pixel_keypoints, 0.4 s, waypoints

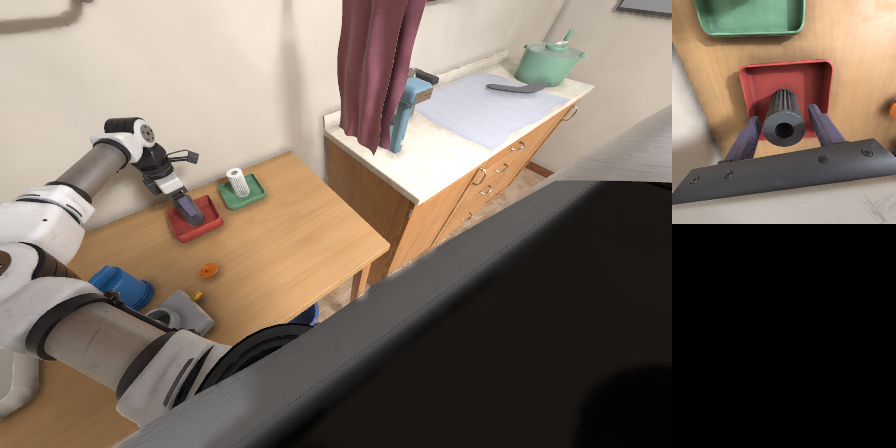R -444 -57 662, 0 62 79, 72 55 -43, 66. Base. Camera 560, 0 -62 -79

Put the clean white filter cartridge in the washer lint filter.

R320412472340452477352474475 B500500501
